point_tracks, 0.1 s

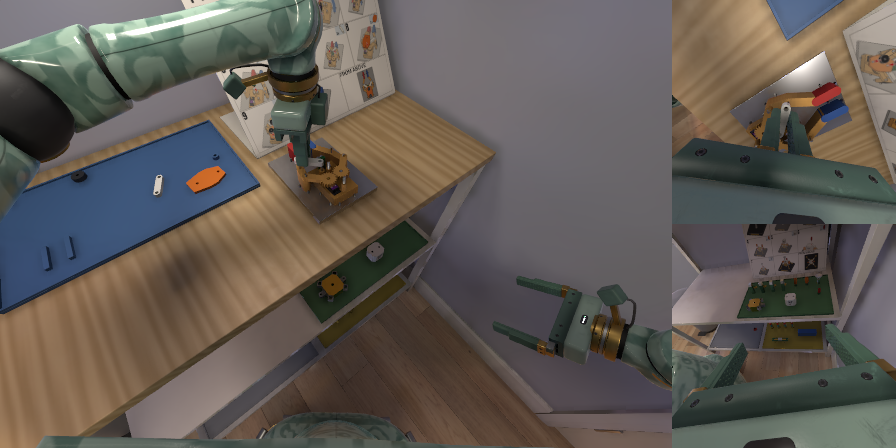R 349 158 546, -64 -16 75, 65 -63 42, 110. L -59 -123 497, 0 57 82, 14 -81 57, 12. Base. Camera 1236, 0 -57 -82
0: (593.1, 330.6, 0.456)
1: (498.3, 329.1, 0.519)
2: (523.6, 279.2, 0.573)
10: (294.5, 90.3, 0.399)
11: (304.1, 148.9, 0.506)
12: (300.5, 160.7, 0.488)
base: (0.000, 0.000, 0.000)

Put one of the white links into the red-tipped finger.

0: (592.9, 330.6, 0.456)
1: (498.2, 329.1, 0.519)
2: (523.5, 279.3, 0.573)
10: (295.7, 91.1, 0.402)
11: (304.4, 151.1, 0.507)
12: (302.0, 158.6, 0.495)
